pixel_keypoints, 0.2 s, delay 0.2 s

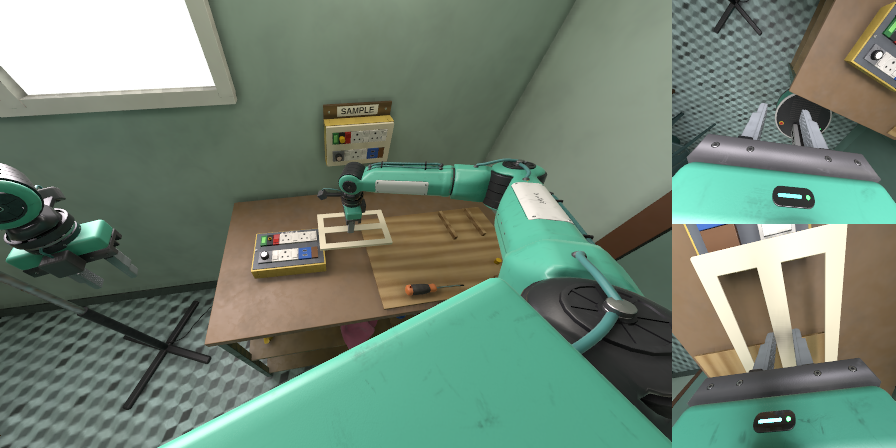R 49 8 789, 0 66 75, -12 -75 65, 25. L -434 102 437, -1 66 75, 92 -30 27, 48. Base. Head -24 49. Camera 714, 0 -66 -75

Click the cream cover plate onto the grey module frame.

R484472481486512493486505473 L222520500299567500257586500 B500500500 E501500
